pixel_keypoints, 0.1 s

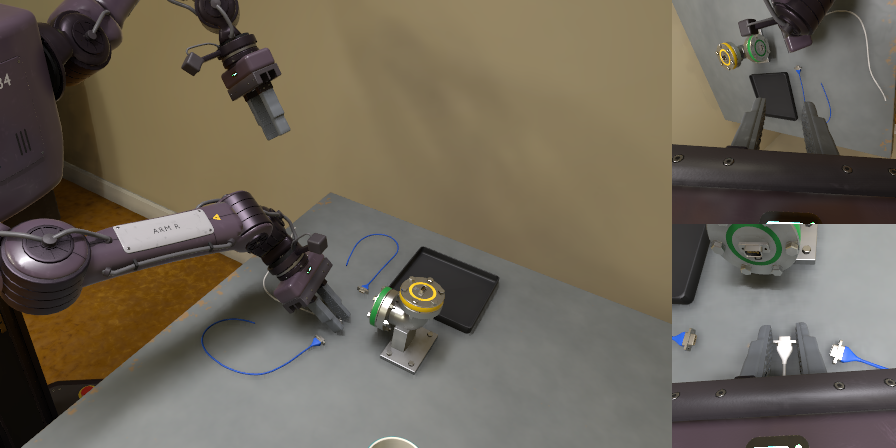R 5 166 980, 63 74 23, -37 55 -75, 23. L -100 -158 935, 42 88 21, -52 5 85, 35. Camera 722, 7 -81 -58

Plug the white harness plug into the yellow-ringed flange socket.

R458560496504629488499640505 L409261500435366499450356499
